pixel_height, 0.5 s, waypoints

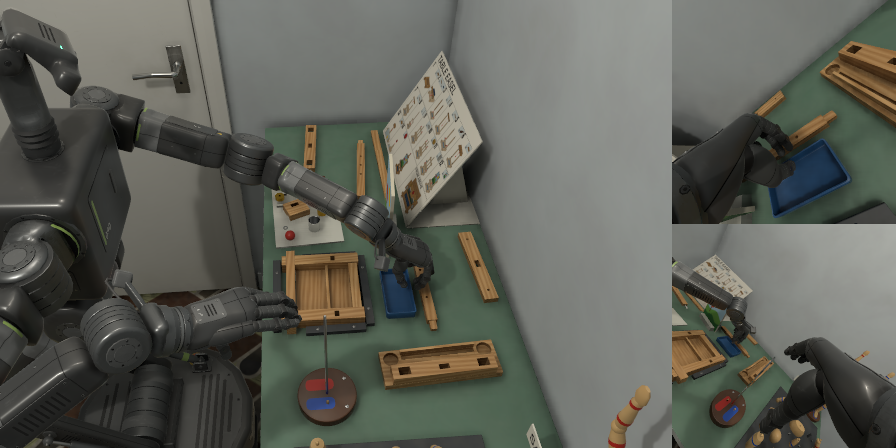R -122 708 487, 37 91 21, 79 -42 44, 96, tips 15 -12 123, 21 106 124, 4 106 125, -13 107 122, -28 104 102. L 164 978 797, 0 100 0, -100 0 -8, 14, tips 15 -33 124, 24 -61 125, 6 -61 125, -10 -40 66, -22 -39 59. Base. Camera 1021, 0 71 71, 100 0 0

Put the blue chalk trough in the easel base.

R256329313 L409287026500500500501t500499500i500501500m500501500r500500500l500500500 B500500500
